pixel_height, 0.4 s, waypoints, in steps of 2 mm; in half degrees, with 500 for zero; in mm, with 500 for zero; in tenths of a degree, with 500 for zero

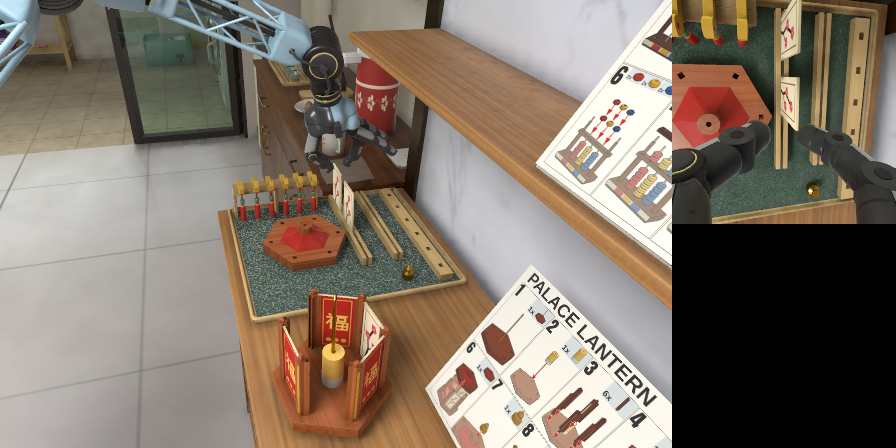R 22 530 1032, 15 95 26, 95 -21 24, 22, tips 0 -24 176, 30 123 158, 0 22 178, -30 124 157. Base. Camera 1533, 2 57 82, 100 -3 0

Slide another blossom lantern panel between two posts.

R333156479479501489500t500500500i500502498m500501500r500500500 B500500500
